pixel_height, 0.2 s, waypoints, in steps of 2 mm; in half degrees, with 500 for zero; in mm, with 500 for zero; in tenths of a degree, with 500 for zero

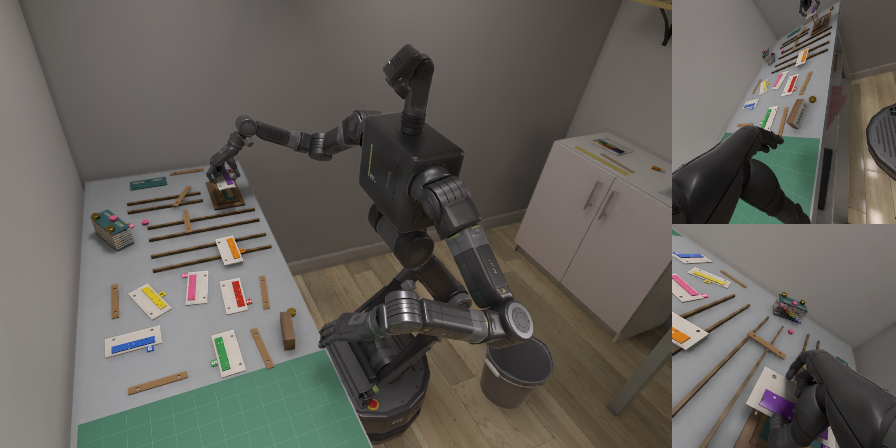R -359 880 1380, 5 99 -13, -91 0 -41, 33, tips 15 14 112, 16 80 113, 6 44 65, -10 42 58, -21 41 52. L 88 846 639, 0 100 0, 90 0 -44, 96, tips 15 12 123, 21 -106 124, 4 -106 125, -13 -107 122, -28 -104 102. Base. Camera 1811, 4 61 80, 100 -6 0

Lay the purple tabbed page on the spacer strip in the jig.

R224174465496503497485t500503500i500496499m500500500r500499500l500500500 L350346483500500500500 B500500500
